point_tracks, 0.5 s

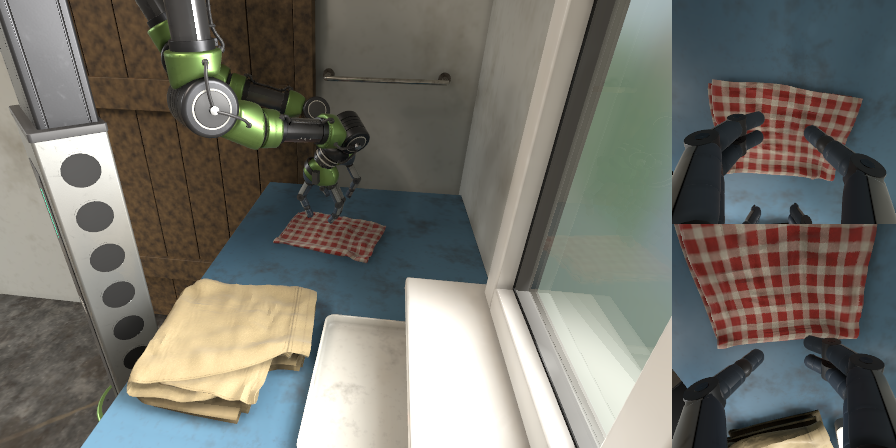R -39 -27 1060, -1 88 48, 95 16 -26, 43, tips 0 -31 146, 12 30 147, -12 30 147. L 7 -96 1187, -2 88 48, 95 16 -26, 44, tips 0 31 145, 12 -30 147, -12 -30 147. Base. Camera 597, 2 -88 -48
0: (320.1, 169.8, 1.002)
1: (308.9, 211.0, 1.069)
2: (331.7, 214.7, 1.052)
3: (0.000, -0.031, 0.146)
4: (0.012, 0.030, 0.147)
5: (-0.012, 0.030, 0.147)
10: (338.3, 150.9, 1.129)
11: (348.0, 191.8, 1.179)
12: (327.3, 188.8, 1.195)
13: (0.000, 0.031, 0.145)
14: (0.012, -0.030, 0.147)
15: (-0.012, -0.030, 0.147)
base: (0.000, 0.000, 0.000)

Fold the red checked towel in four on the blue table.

0: (320.0, 177.0, 1.012)
1: (308.9, 217.4, 1.078)
2: (331.6, 221.2, 1.061)
10: (338.1, 157.3, 1.139)
11: (347.6, 197.6, 1.188)
12: (327.0, 194.6, 1.205)
15: (-0.012, -0.030, 0.146)
